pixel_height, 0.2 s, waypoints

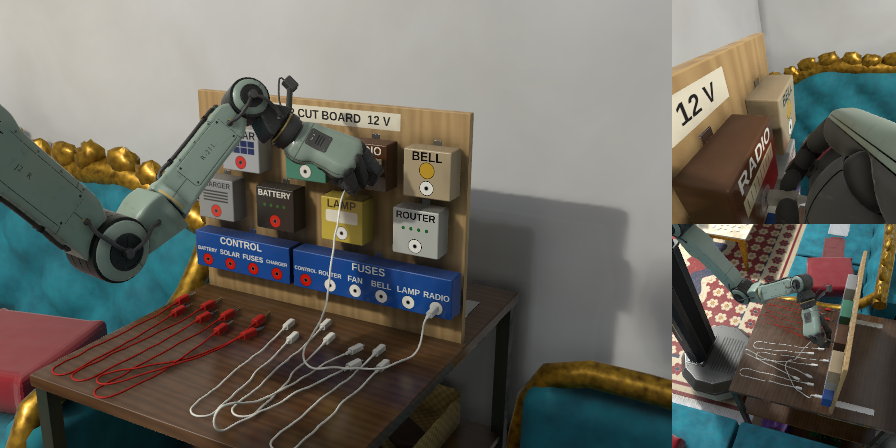R 40 388 1443, 38 77 52, 82 -2 -57, 0, tips 19 45 128, 24 70 131, 8 54 75, -14 52 67. Base. Camera 694, 0 31 95, 100 1 0

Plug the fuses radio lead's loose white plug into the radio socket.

R363181304500502500501t507522486i505477484m500500500r500500500 B500500500
